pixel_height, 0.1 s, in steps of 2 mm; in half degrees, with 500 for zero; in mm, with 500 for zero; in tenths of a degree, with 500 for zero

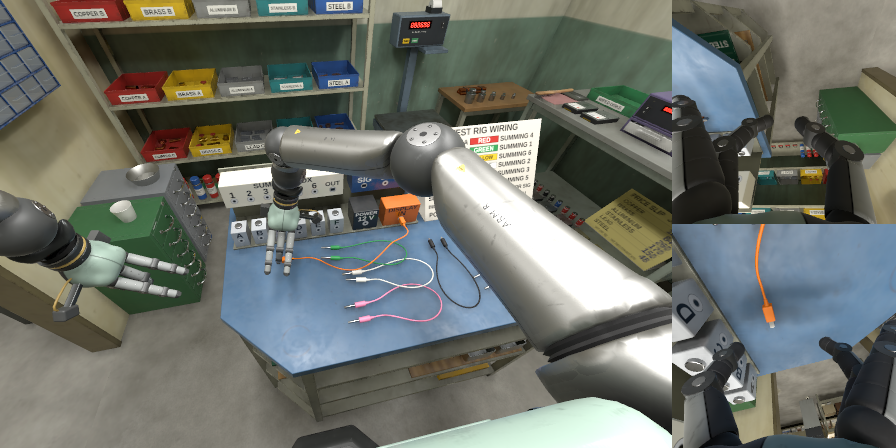R -152 574 462, -20 97 -13, 7 -12 -99, 88, tips 0 -57 145, 23 103 129, 0 49 146, -23 102 129. L -416 481 284, 0 98 21, -100 1 -1, 24, tips 0 22 145, 23 -99 133, 0 -20 146, -23 -103 129. Base. Camera 1514, 0 72 69, 100 0 0

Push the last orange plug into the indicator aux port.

R278250456501500500483t500508500i500499500m500488492r500500500 L132283517500500500501t500500500i500496496m500499500r500500500 B500500500
